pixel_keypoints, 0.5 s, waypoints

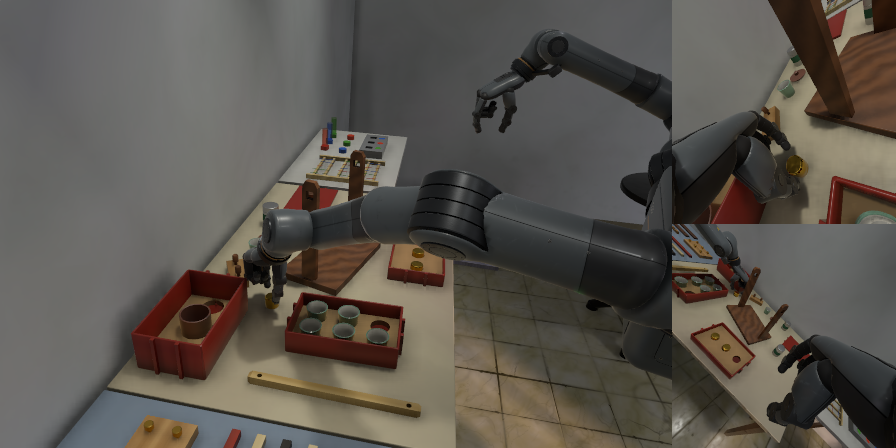R 385 -244 1220, -3 88 47, -100 -4 0, 28, tips 17 15 123, 26 76 125, 6 43 74, -13 40 67. L -139 137 1016, -4 89 46, 56 40 -72, 24, tips 16 -18 123, 26 -74 125, 6 -43 75, -13 -41 66. Base. Camera 636, 4 -89 -46

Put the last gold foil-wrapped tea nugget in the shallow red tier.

R660280500662354500640353500t499500500i500500500m500500500r500500499 L431530506437610511429598503t500492500i499510500m500499500r500500500 B500500500
